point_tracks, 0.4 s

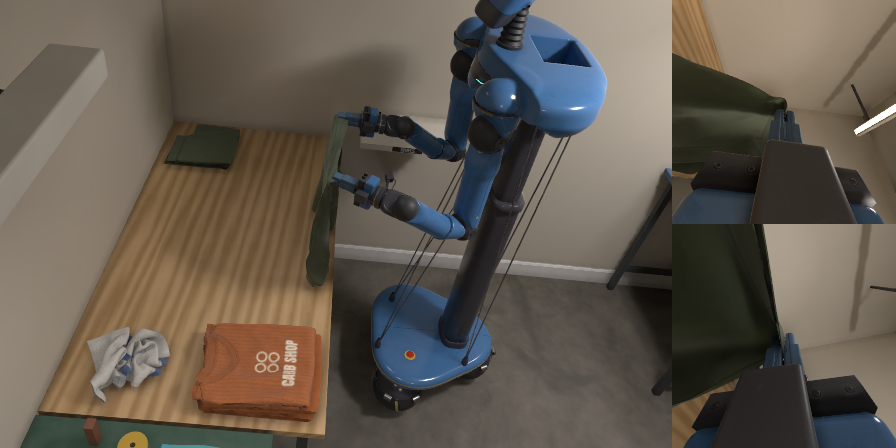R 18 -366 1961, -99 -14 -8, 16 -73 -66, 7. L 4 -136 1700, -88 -41 25, 16 -74 -66, 3. Base. Camera 1479, 10 -74 -66
0: (374.4, 122.1, 1.971)
1: (339.5, 119.9, 1.970)
2: (340.8, 113.2, 1.952)
10: (372.5, 193.4, 1.671)
11: (337.1, 174.4, 1.693)
12: (335.9, 180.5, 1.708)
base: (0.000, 0.000, 0.000)

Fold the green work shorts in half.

0: (373.7, 126.2, 1.983)
1: (339.0, 124.8, 1.983)
2: (340.0, 118.6, 1.967)
10: (371.7, 198.3, 1.681)
11: (336.2, 180.0, 1.705)
12: (335.2, 186.4, 1.721)
